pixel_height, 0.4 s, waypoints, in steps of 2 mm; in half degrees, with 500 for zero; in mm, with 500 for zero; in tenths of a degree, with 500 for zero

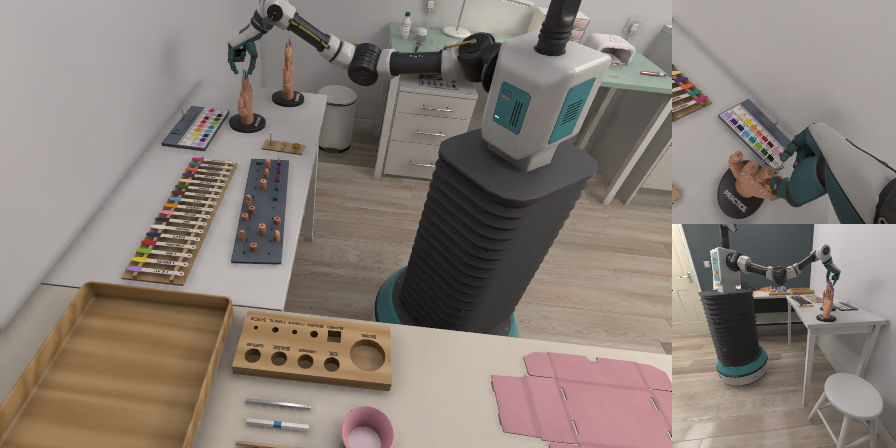R -249 543 1308, 1 100 0, -100 1 -9, 14, tips 15 26 124, 15 68 126, 7 43 70, -10 41 64, -22 40 58. Base. Camera 1516, 6 66 75, 100 -8 0

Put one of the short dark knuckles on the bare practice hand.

R241064503500499500501t500499500i500500500m500500503r500499501l500500501 B500500500
